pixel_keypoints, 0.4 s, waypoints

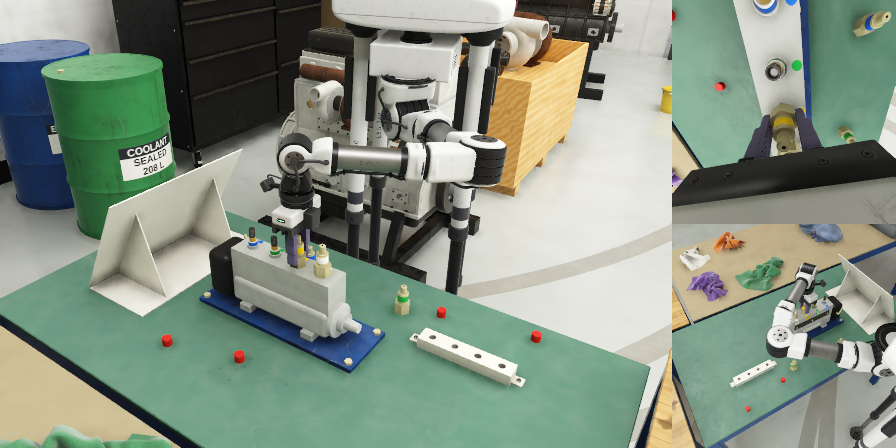R -79 63 1181, -1 87 49, 48 -42 77, 32. Base. Camera 809, 1 -87 -48

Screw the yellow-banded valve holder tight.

R460467500457545516467543485 B500500500
